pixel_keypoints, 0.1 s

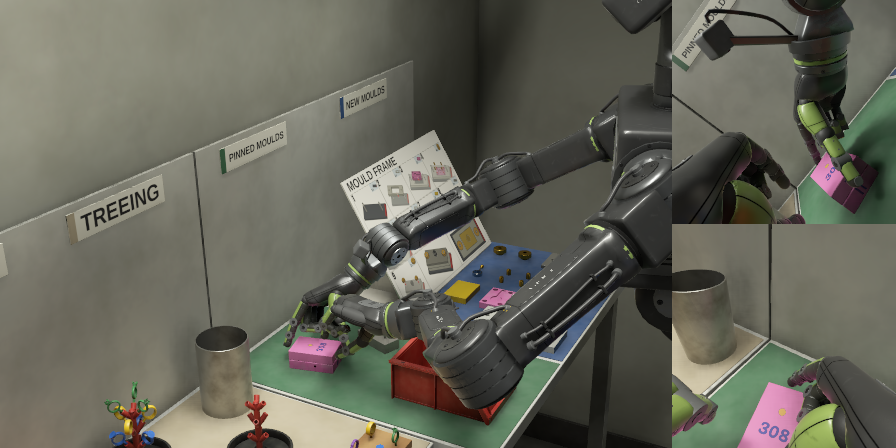R -34 219 1647, -12 98 -16, -95 -7 30, 70, tips 15 -11 123, 15 104 124, 7 44 74, -10 40 66, -22 39 60. L -4 205 1562, -54 69 48, 59 72 -37, 15, tips 15 -25 125, 15 -68 125, 7 -43 74, -10 -40 66, -22 -39 60. Base. Camera 847, -4 -93 -37

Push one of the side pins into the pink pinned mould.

R489563500505663499455656501t500500500i500501500m500500500r500500500l501500499 L543599511509682505497654508t500500500i500500500m500500500r500500499l501500499 B500500500
